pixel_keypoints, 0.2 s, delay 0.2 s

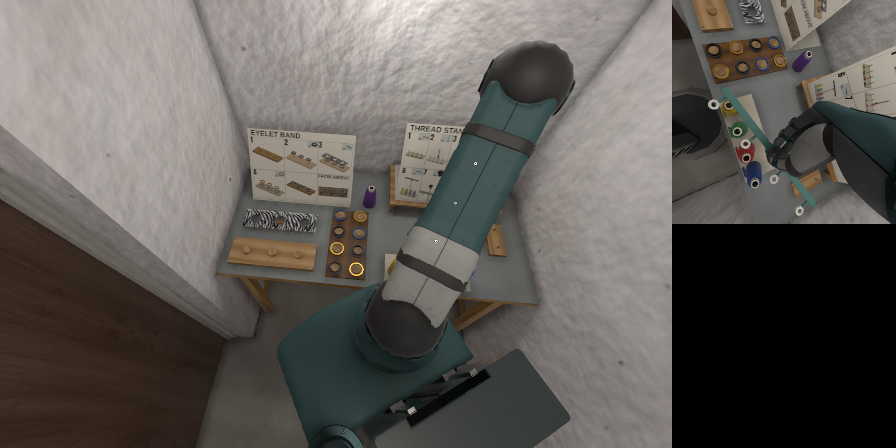R 335 -16 900, 25 88 40, -33 -31 89, 11, tips 15 34 123, 22 60 126, 4 60 126. Base. Camera 1073, 0 -52 -86

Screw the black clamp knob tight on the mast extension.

R634436499613492506614490495t500502499i500495499m500497499 B500500500
